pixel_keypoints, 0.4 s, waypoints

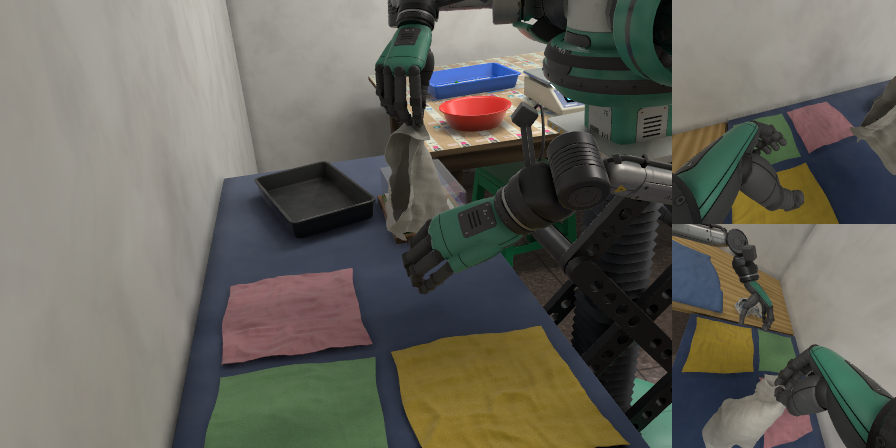R 127 -170 898, 12 89 44, -45 44 -78, 0, tips 16 42 123, 22 56 126, 4 53 125, -13 49 122, -27 51 109. L 150 46 749, 6 51 86, 99 -13 1, 70, tips 15 -4 125, 21 -89 125, 4 -89 125, -13 -90 122, -28 -92 108. Base. Camera 608, -11 -89 -44

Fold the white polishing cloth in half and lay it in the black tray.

R576219513580332513579337512t500506498i498494498m500498499r500500500l500501500 L626488526646531533578544533t500501500i500501500m500500500r500500500l500500500 B500501500
